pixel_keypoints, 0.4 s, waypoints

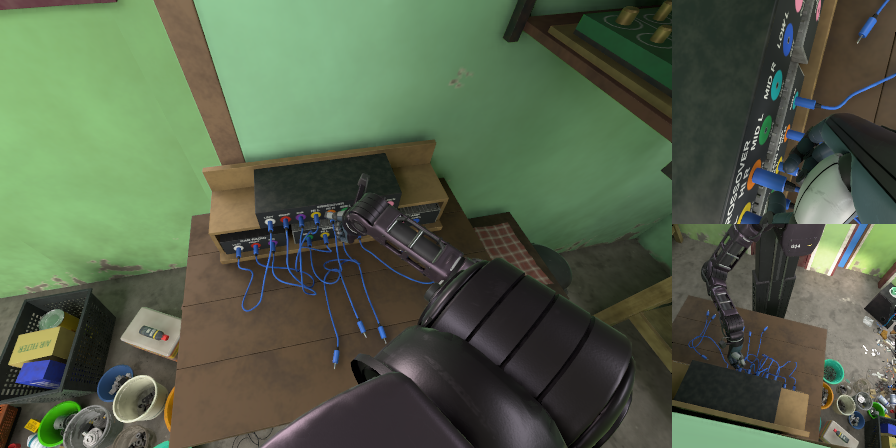R -12 -9 754, -76 -10 64, 56 39 73, 10, tips 14 23 91, 14 56 91, 5 37 63, -8 34 58, -18 33 50. Base. Head -41 54. Camera 744, 0 -59 -81

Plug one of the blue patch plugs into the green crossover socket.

R555504442504518415508521414t500499500i500500500m500500499r500500498l500500499 B500500500 E500500
